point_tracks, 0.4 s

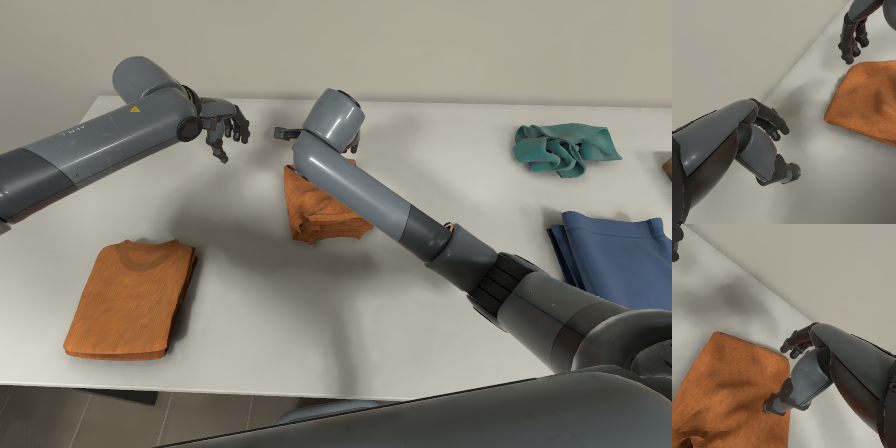R -1 -133 705, 0 56 83, 16 -82 55, 76, tips 17 1 124, 28 92 125, 6 94 125, -17 92 121. L -221 -165 696, 1 57 82, -38 77 -52, 49, tips 17 -14 123, 26 -79 125, 6 -79 125, -15 -79 121. Base. Head -9 56. Camera 1401, 0 -56 -83
0: (334.3, 114.4, 0.606)
1: (330.9, 177.6, 0.678)
2: (338.1, 145.7, 0.731)
3: (0.017, 0.001, 0.124)
4: (0.028, 0.092, 0.125)
5: (0.006, 0.094, 0.125)
6: (-0.017, 0.092, 0.121)
10: (212.8, 95.1, 0.597)
11: (222.0, 155.9, 0.678)
12: (239.5, 135.2, 0.714)
13: (0.017, -0.014, 0.123)
14: (0.026, -0.079, 0.125)
15: (0.006, -0.079, 0.125)
16: (-0.015, -0.079, 0.121)
base: (0.000, 0.000, 0.000)
head: (-0.157, 0.979)

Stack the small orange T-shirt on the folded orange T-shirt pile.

0: (338.5, 109.1, 0.613)
1: (339.1, 170.6, 0.688)
2: (336.9, 142.5, 0.737)
3: (0.016, 0.006, 0.124)
4: (0.028, 0.087, 0.125)
5: (0.006, 0.088, 0.125)
6: (-0.017, 0.087, 0.121)
10: (228.0, 95.8, 0.604)
11: (235.6, 156.3, 0.684)
12: (251.7, 135.1, 0.721)
13: (0.016, -0.013, 0.123)
15: (0.006, -0.080, 0.125)
16: (-0.015, -0.080, 0.121)
head: (-0.156, 0.977)
